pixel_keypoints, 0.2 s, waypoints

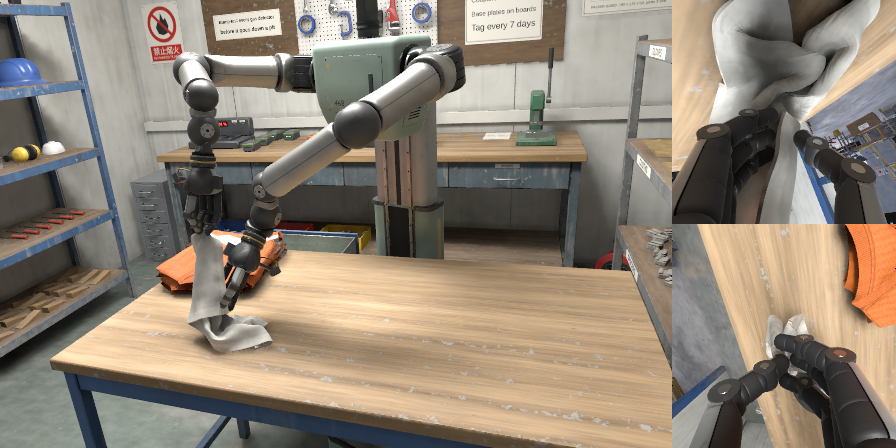R -327 11 1250, -7 99 14, 46 -9 88, 0, tips 0 -4 142, 23 0 143, 0 14 149, -23 0 143. L -268 184 1243, -40 89 -21, 31 -9 -95, 17, tips 0 19 145, 23 -15 147, 0 -16 146, -23 -15 147. Base. Camera 1449, -8 -94 -33

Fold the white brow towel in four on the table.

R366431500363506503366505497t500508496i500500500m500486494r500500500 L410545501389613504387612498t500496500i500504500m500505500r500504500
